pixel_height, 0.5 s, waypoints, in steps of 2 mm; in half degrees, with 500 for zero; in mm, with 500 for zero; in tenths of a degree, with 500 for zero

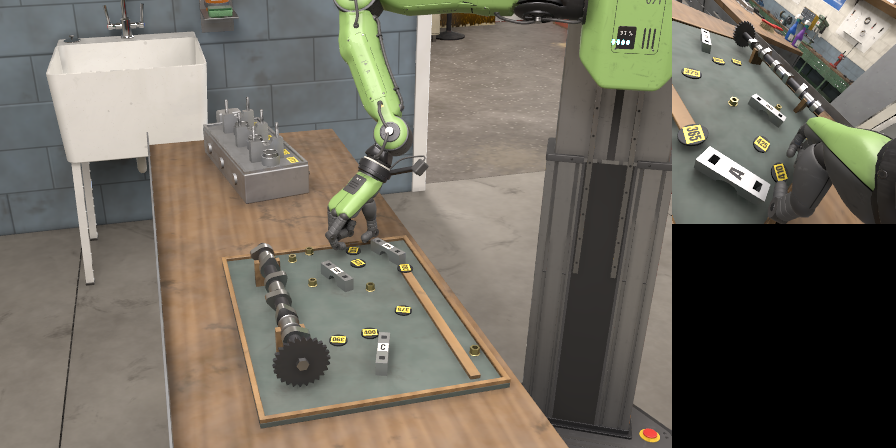R 23 683 1335, -1 100 0, -81 -1 -59, 24, tips 16 20 107, 16 74 108, 6 44 74, -10 40 66. Base. Camera 1562, -1 43 90, 100 1 0

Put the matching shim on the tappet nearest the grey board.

R353252433499487499499t500500500i500500500m500500500r500500500 B500500500
